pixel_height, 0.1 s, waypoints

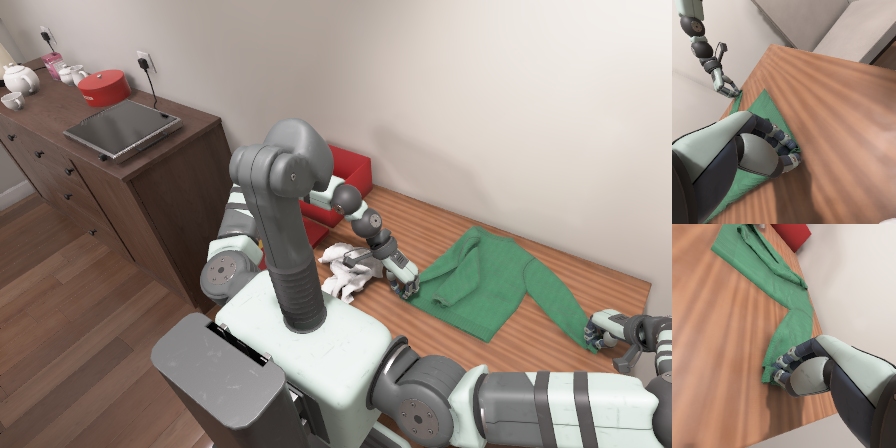R 447 850 493, -2 100 4, -27 -4 96, 0, tips 14 40 101, 19 48 106, 4 46 105, -10 40 103. L 65 845 656, 0 100 0, -81 0 59, 5, tips 13 -29 104, 18 -48 105, 3 -45 105, -11 -43 103. Base. Camera 863, -8 67 73, 99 11 0

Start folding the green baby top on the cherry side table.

R595343011499500500500t503520489i497480491m500491496r500500500 L401292018500500500495t500495500i500506500m500506500r500504499 B500500500
